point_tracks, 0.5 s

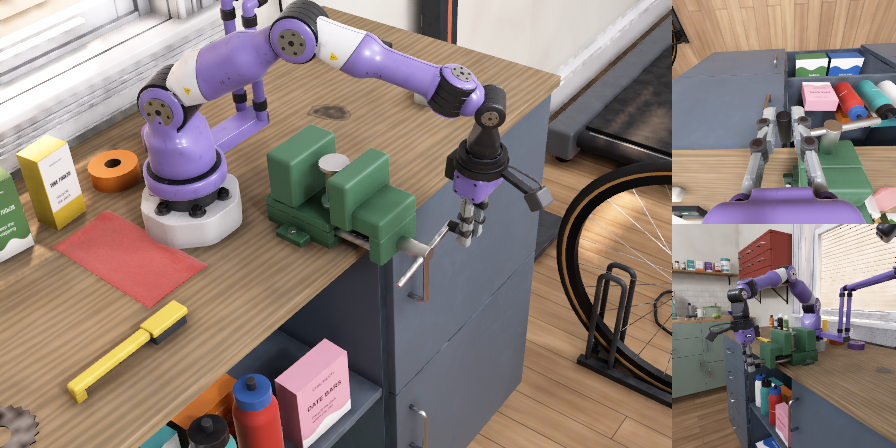R 184 9 1235, -2 73 68, -63 52 -58, 15. Camera 1697, -6 -79 -61
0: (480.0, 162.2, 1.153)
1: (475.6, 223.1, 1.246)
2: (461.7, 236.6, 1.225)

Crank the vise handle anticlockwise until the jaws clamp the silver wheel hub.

0: (458.4, 235.3, 1.163)
1: (447.8, 286.8, 1.259)
2: (438.5, 299.3, 1.242)
